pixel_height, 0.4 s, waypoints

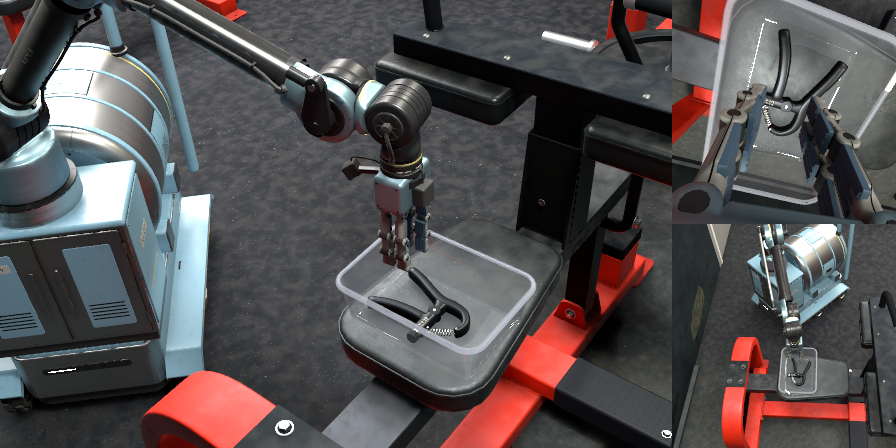R 37 856 974, 0 100 -1, 58 0 82, 42. Camera 1016, -6 63 77, 100 9 0

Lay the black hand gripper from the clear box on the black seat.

R406306026500501500500
